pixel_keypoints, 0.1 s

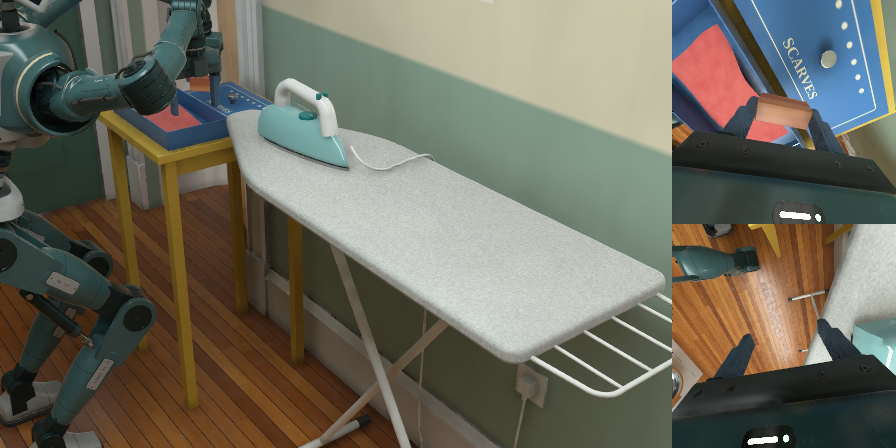R -314 -264 1884, 0 89 46, 81 -27 52, 88. L -353 -390 2254, 0 84 55, 99 6 -10, 69. Base. Camera 809, 0 -89 -46

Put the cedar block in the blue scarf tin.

R355243500 L363221486381286489350286484 B500500500
